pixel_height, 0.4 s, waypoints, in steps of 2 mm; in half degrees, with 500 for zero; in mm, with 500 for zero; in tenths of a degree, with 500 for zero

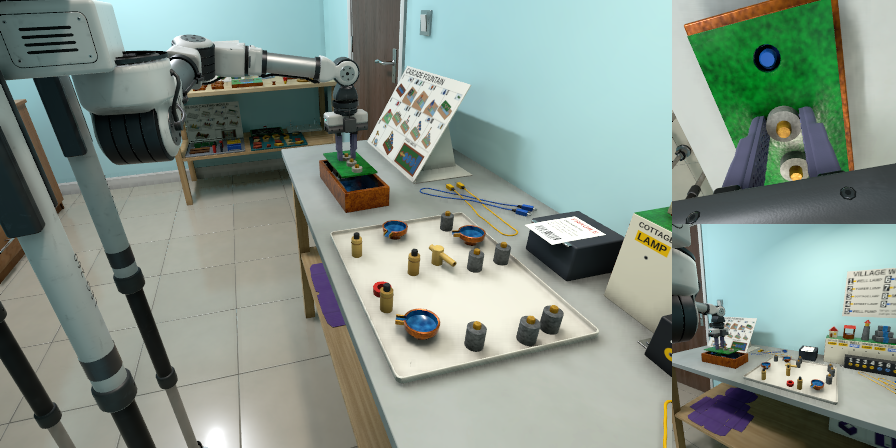R 16 371 1073, 0 100 0, 96 0 28, 27. Base. Camera 1262, -2 48 88, 100 4 0

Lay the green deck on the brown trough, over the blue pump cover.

R346160438500500500488 B500500500
